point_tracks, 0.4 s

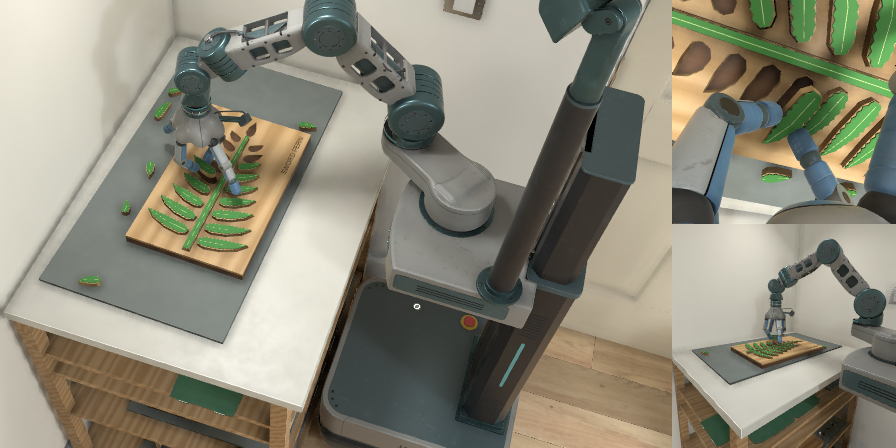R -291 -137 1825, -7 60 80, -71 53 -46, 15, tips 0 -15 158, 115 0 146, 0 18 158, -114 0 146. Base. Camera 1491, 8 -58 -81
0: (197.1, 121.1, 1.729)
1: (206.8, 155.7, 1.833)
2: (194.2, 163.7, 1.817)
3: (0.000, -0.015, 0.158)
4: (0.115, 0.000, 0.146)
5: (0.000, 0.018, 0.158)
6: (-0.114, 0.000, 0.146)
base: (0.000, 0.000, 0.000)

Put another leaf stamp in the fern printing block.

0: (197.5, 125.2, 1.742)
1: (204.7, 161.3, 1.842)
2: (197.5, 165.9, 1.833)
3: (0.000, -0.012, 0.157)
4: (0.114, 0.000, 0.146)
5: (0.000, 0.013, 0.156)
